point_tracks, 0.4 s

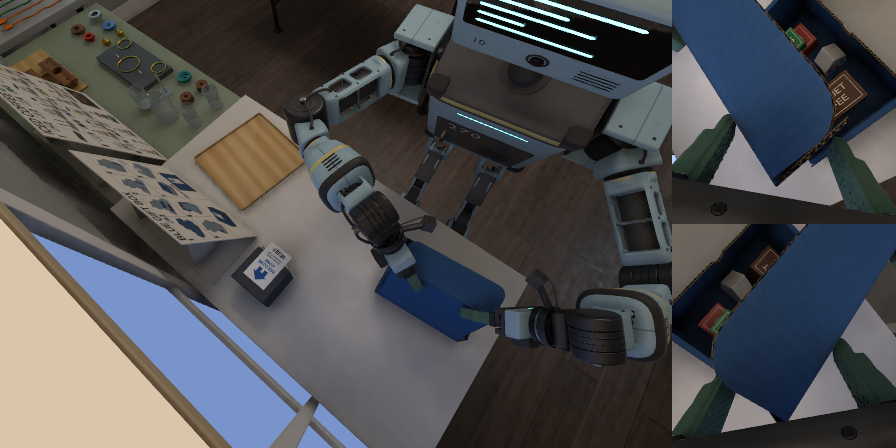R 163 106 724, 45 58 68, 28 63 -73, 80. L 312 190 682, -44 8 89, 90 7 44, 80. Base. Camera 915, -1 -40 -92
0: (389.1, 241.1, 0.642)
1: (397.5, 254.3, 0.760)
2: (417.3, 286.8, 0.687)
10: (537.4, 322.8, 0.575)
11: (496.4, 310.4, 0.704)
12: (464.0, 312.7, 0.660)
base: (0.000, 0.000, 0.000)

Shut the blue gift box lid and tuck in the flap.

0: (389.3, 236.2, 0.650)
1: (397.7, 250.1, 0.767)
2: (417.2, 281.8, 0.694)
10: (534.5, 316.0, 0.584)
11: (494.5, 304.9, 0.713)
12: (462.4, 307.0, 0.669)
